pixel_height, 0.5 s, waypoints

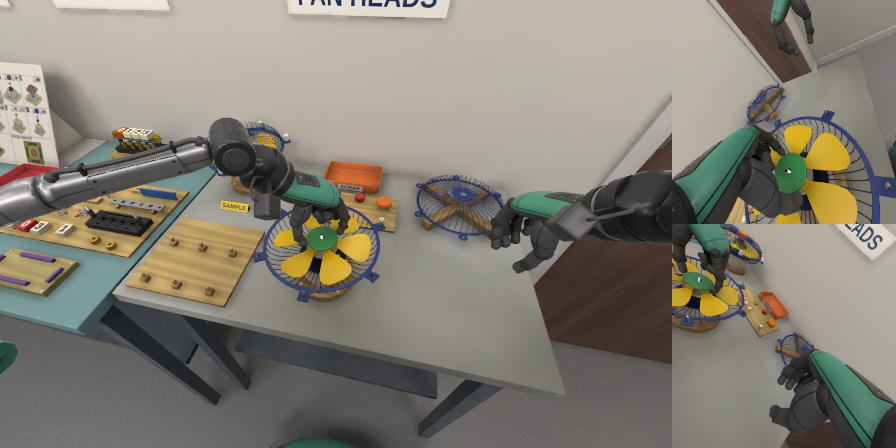R 259 339 266, 0 100 0, -21 0 98, 30, tips 15 24 125, 21 69 126, 4 70 126, -12 70 122, -27 72 109. L -31 378 343, 0 100 0, -93 0 -37, 38, tips 15 -10 124, 15 -83 125, 7 -43 74, -10 -40 66, -21 -39 60. Base. Head 13 42. Camera 512, -1 72 70, 100 1 0

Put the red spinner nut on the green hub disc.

R509252172500500500499t500500500i500500500m500501499r500500499l500500500 L337184180500492500486t500491500i500511500m500500501r500500500l501500500 B500500500
